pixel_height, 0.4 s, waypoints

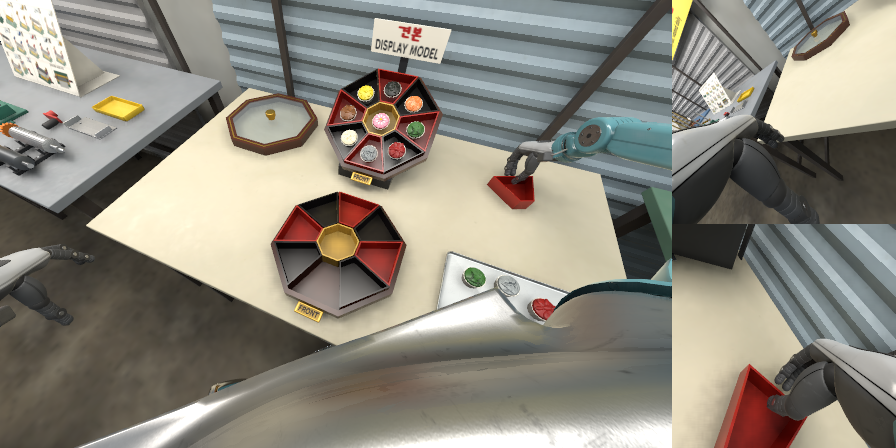R 510 491 480, 0 100 -7, 0 7 100, 18, tips 15 31 125, 21 64 126, 4 64 125. L -482 425 136, 0 100 0, 27 0 -96, 96, tips 15 12 123, 21 -105 124, 4 -105 125. Base. Head -19 57. Camera 528, 0 84 54, 100 0 0

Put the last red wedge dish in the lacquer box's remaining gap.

R511176033500500500483t500510500i500491500m500492500 L074286102t500500500i500500500m500500500 B500500500 E501500
